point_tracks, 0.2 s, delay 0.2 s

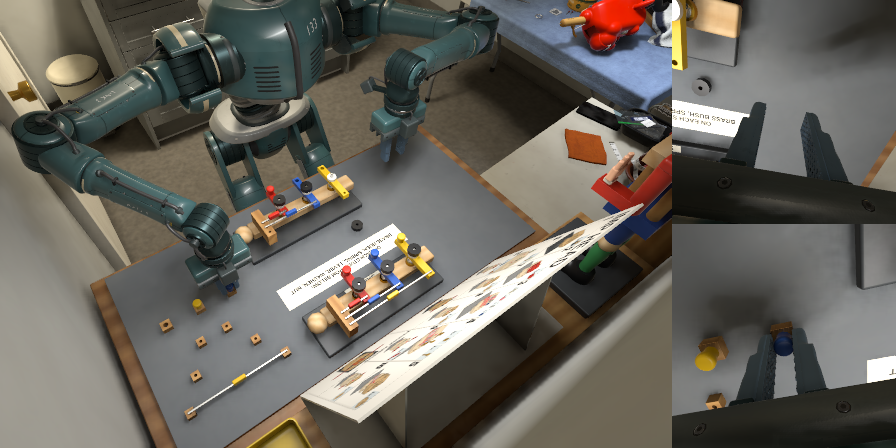R -221 126 891, -2 59 80, 82 -46 36, 17. L 127 -162 969, -1 60 80, 82 -45 35, 33. Base. Camera 1699, 2 -59 -80
0: (215.9, 253.0, 0.795)
1: (219.6, 288.8, 0.885)
2: (235.6, 279.8, 0.898)
10: (398.8, 107.2, 0.872)
11: (400.9, 146.1, 0.978)
12: (382.3, 155.4, 0.959)
base: (0.000, 0.000, 0.000)

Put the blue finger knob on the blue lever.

0: (214.3, 248.8, 0.783)
1: (222.0, 283.4, 0.876)
2: (230.9, 278.5, 0.883)
